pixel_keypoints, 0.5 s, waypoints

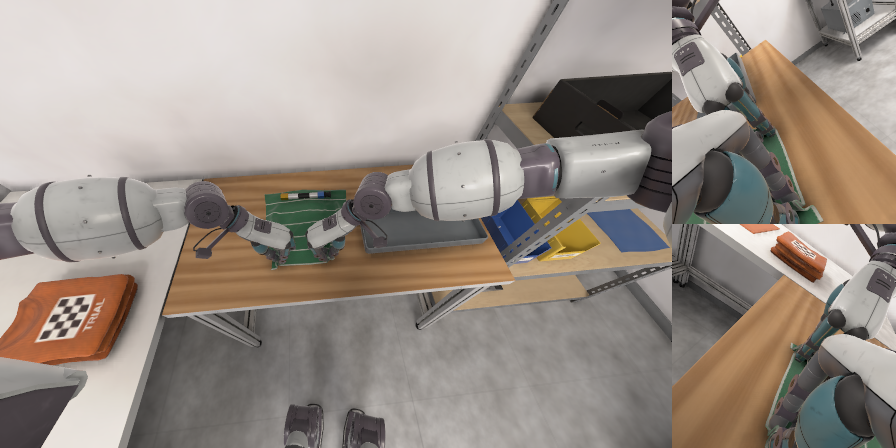R -27 88 684, 0 57 82, -100 7 -5, 0, tips 21 46 154, 30 65 155, 6 61 155. L -163 95 679, -1 57 82, -100 6 -5, 0, tips 21 -46 154, 30 -63 155, 5 -60 155. Camera 1433, 0 -57 -82

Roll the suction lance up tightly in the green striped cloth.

R488522449493554456486555456t502520493i499488495m500495498 L432526447439559456446558456t502479493i499512495m501505498
